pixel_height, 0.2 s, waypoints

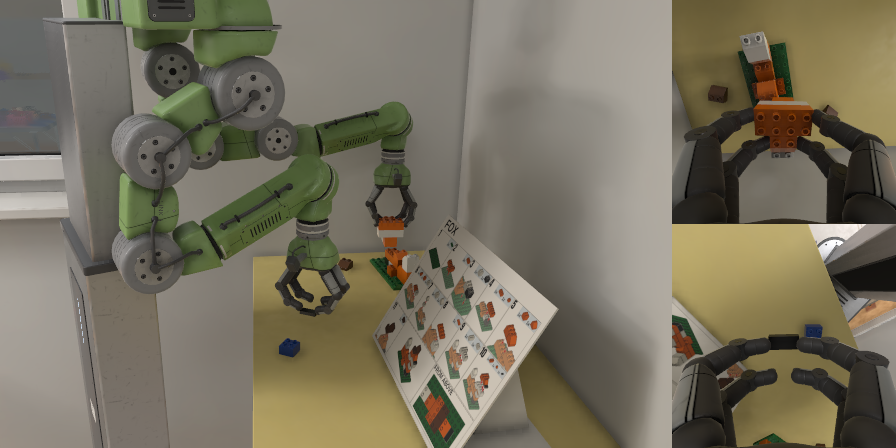R -38 539 1064, 0 100 0, -92 0 39, 25, tips 18 -20 131, 18 21 131, -18 15 129, -18 -15 129. L 142 512 1511, -2 100 -6, -100 -2 -6, 57, tips 18 35 146, 18 -37 146, -18 -21 145, -18 20 145. Base. Camera 654, 0 33 94, 100 -1 0

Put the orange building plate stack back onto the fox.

R312308115500500500485t500503498i501495498m500501501r500499501 L395219140500482499485t500468490i500546482m500540477r500462478 B500500500
